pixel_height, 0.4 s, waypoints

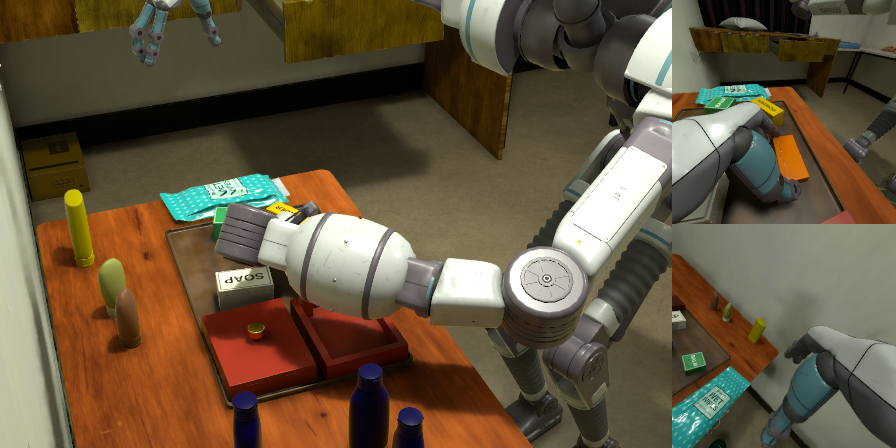R -294 681 1614, 0 100 0, -80 0 -60, 119, tips 21 -14 152, 30 130 154, 6 130 155. L -35 949 1283, 55 82 17, 32 -1 -95, 53, tips 23 -14 153, 21 -121 155, 8 -54 85. Base. Camera 972, 0 56 83, 100 0 0

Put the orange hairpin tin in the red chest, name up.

R180046292 L316263026500500500485t500484499i501516503m500500495 B500500500
